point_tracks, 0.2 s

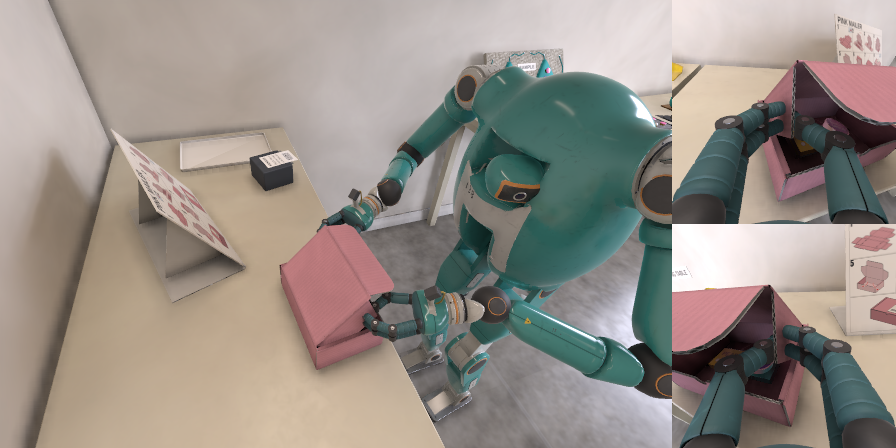R -27 44 831, -72 55 -42, -68 -44 59, 0, tips 0 -9 146, 12 6 146, -12 7 146. L 68 184 676, -99 12 5, -5 -72 70, 0, tips 0 9 146, 12 -6 145, -12 -6 146. Base. Camera 699, 4 -75 -66
0: (358.2, 214.5, 0.882)
1: (326.8, 243.1, 0.825)
2: (321.3, 239.2, 0.837)
3: (0.000, -0.009, 0.146)
4: (0.012, 0.006, 0.146)
5: (-0.012, 0.007, 0.146)
10: (430.4, 309.8, 0.670)
11: (368.8, 311.5, 0.683)
12: (370.0, 320.7, 0.670)
13: (0.000, 0.009, 0.146)
14: (0.012, -0.006, 0.145)
15: (-0.012, -0.006, 0.146)
base: (0.000, 0.000, 0.000)

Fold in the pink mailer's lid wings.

0: (357.6, 215.1, 0.884)
1: (326.2, 243.9, 0.828)
2: (320.7, 239.9, 0.840)
3: (0.000, -0.006, 0.145)
4: (0.012, 0.004, 0.146)
5: (-0.012, 0.005, 0.145)
10: (430.3, 309.7, 0.670)
11: (368.7, 311.5, 0.683)
12: (369.9, 320.7, 0.669)
13: (0.000, -0.007, 0.138)
14: (0.012, 0.000, 0.143)
15: (-0.012, 0.005, 0.143)
